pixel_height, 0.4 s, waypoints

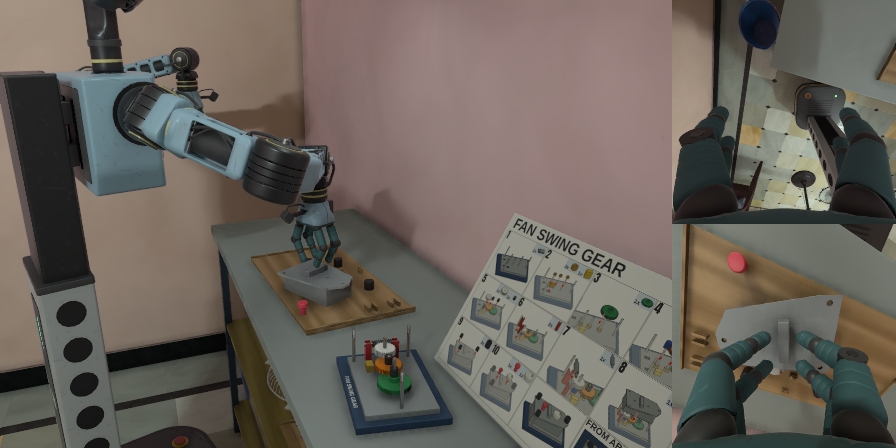R -52 459 1161, 0 100 -1, -71 1 70, 26, tips 18 -21 131, 19 21 131, -19 21 131, -19 -21 131. L -430 258 1629, 0 100 0, 57 0 -82, 112, tips 19 66 131, 19 -66 131, -19 -66 131, -19 66 131. Base. Camera 555, 0 31 95, 100 1 0

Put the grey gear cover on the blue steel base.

R316266070500500500500t500500500i500501500m500500500r500500500 L191136297 B500500500
